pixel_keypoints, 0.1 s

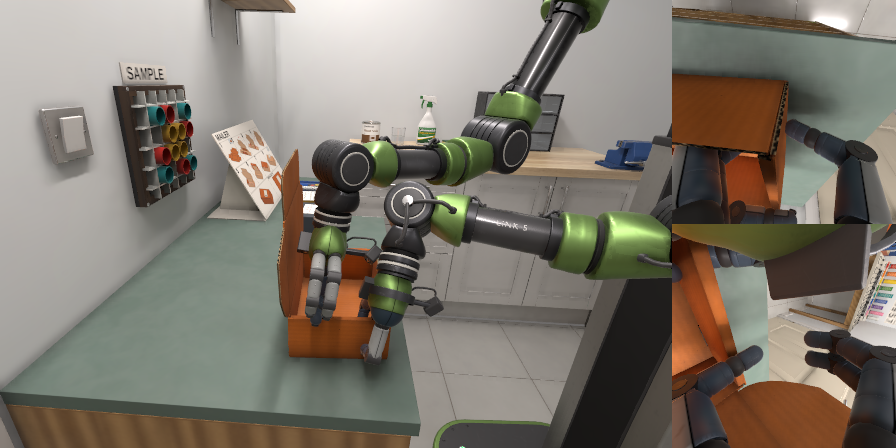R -28 139 500, -13 89 -44, 12 -43 -89, 40, tips 0 -29 130, 12 28 131, -12 28 131. L 45 202 569, -28 85 45, -8 45 -89, 7, tips 0 9 130, 12 -16 129, -12 -15 131. Base. Camera 1240, 3 -93 -38

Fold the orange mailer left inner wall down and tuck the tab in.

R490540515478662521482646497t500485504i500501500m500500500 L552609482527698499527672505t500504500i500496500m500496500
